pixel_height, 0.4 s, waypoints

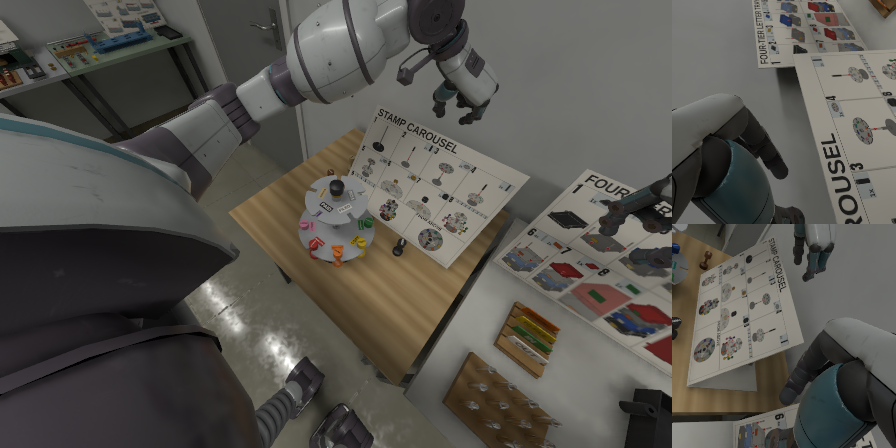R 454 306 167, 11 99 3, -27 0 96, 16, tips 21 33 153, 23 83 154, 9 55 93. L 287 315 522, 18 87 47, -90 -5 43, 20, tips 22 -30 153, 23 -86 155, 9 -55 93. Base. Head 44 57. Camera 620, 0 84 54, 100 0 0

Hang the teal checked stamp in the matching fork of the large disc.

Rt500500500i500500500m500500499 L442106276510550488500t500500500i500500500m500500500 B500500500 E500500
